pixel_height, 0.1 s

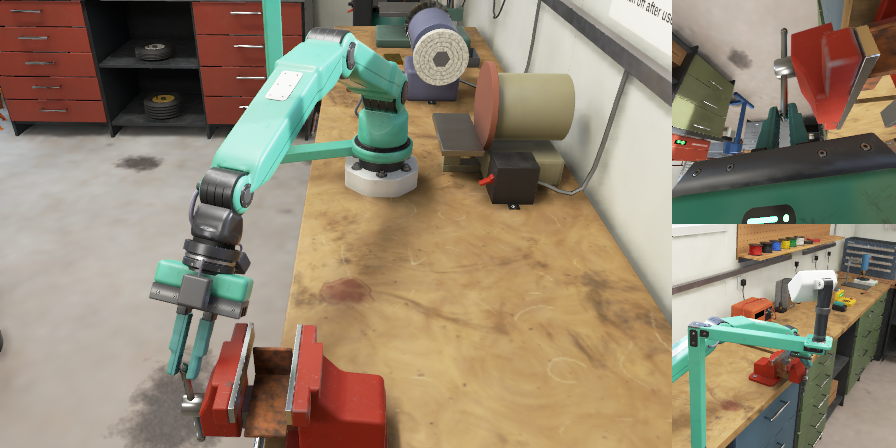R -185 527 511, -23 80 -56, 97 17 -16, 13. Camera 647, 0 53 85, 100 0 0

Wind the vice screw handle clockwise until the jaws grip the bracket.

R179384115498500500513
